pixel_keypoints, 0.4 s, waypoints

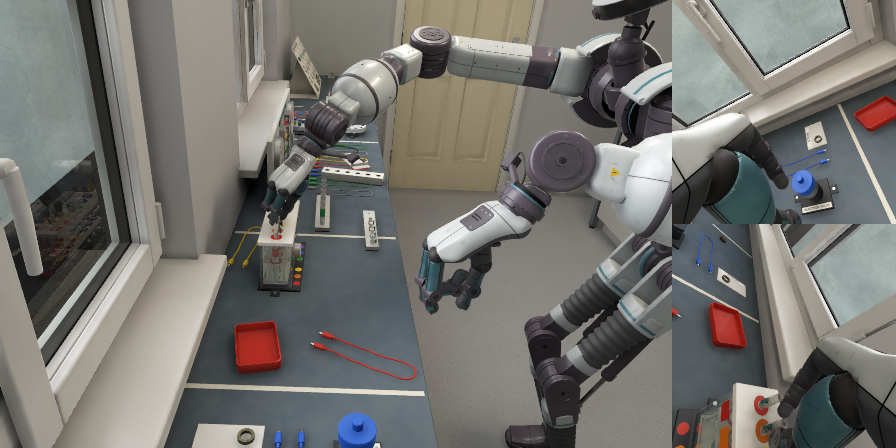R -140 -20 1271, -32 77 55, -55 32 -78, 5, tips 22 39 153, 24 76 155, 9 53 88. L 169 115 787, -4 88 47, 96 -9 26, 15, tips 22 -34 153, 23 -83 155, 9 -54 93. Base. Camera 777, 4 -88 -48

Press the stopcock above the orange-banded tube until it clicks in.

R453409501448472500440477495t500497500i500503499m500501504 L623508500620610499601615501t500500500i500500500m500500500 B500500500
